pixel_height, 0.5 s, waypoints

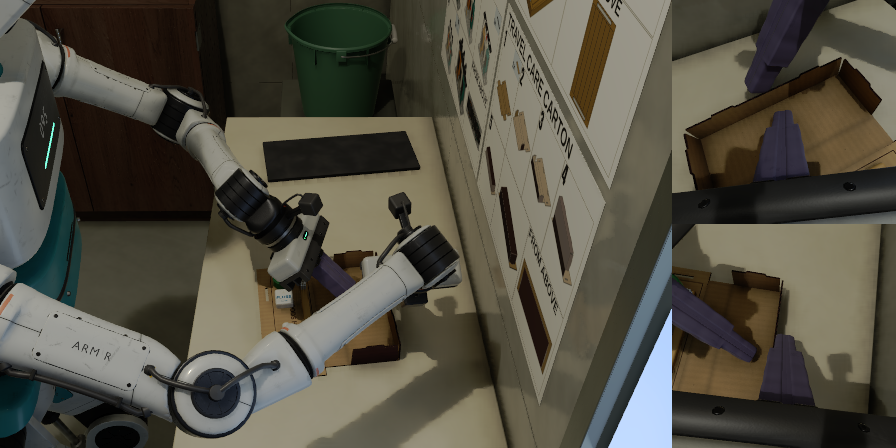R 101 807 791, -6 81 59, 99 -2 13, 0. L 52 834 781, 69 71 -15, -21 -1 -98, 0. Base. Camera 853, 1 65 76, 100 -1 0

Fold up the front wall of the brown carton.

R413293027500499502501 L360300024501499502500 B500500500
